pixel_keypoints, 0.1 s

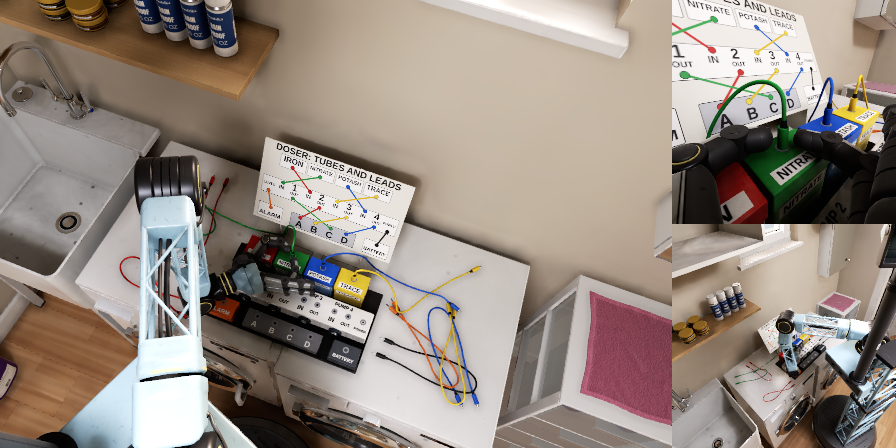R -118 84 1408, 89 -38 26, 46 79 -41, 20, tips 0 -24 158, 30 111 168, 0 20 160, -30 110 169. Base. Camera 1401, 5 -48 -88

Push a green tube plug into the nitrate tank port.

R416570500452533501461555499t500497500i500512491m500500500r500512490 B500500500
